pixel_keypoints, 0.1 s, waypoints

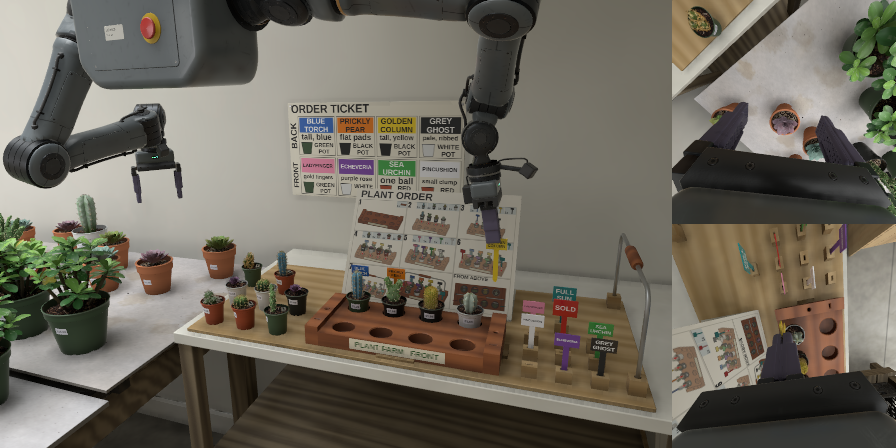R 326 26 1082, 19 96 21, -37 27 -89, 1. L -478 -77 1411, 3 96 27, -92 14 -37, 94. Base. Camera 567, -3 -96 -27

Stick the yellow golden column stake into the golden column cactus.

R600433537609513533607516538 L317390500302460500345453500 B500500500
